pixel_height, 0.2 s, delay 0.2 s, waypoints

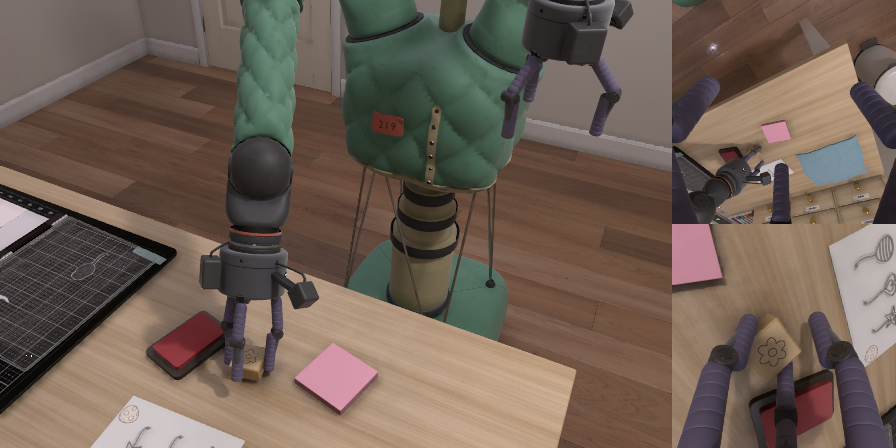R -116 600 493, -10 87 -49, -19 -50 -85, 46. L 239 337 626, 0 100 0, 89 0 -46, 102. Camera 628, 0 61 79, 100 0 0

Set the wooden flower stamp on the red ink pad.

R221335061500500500495 L541122291500500500500
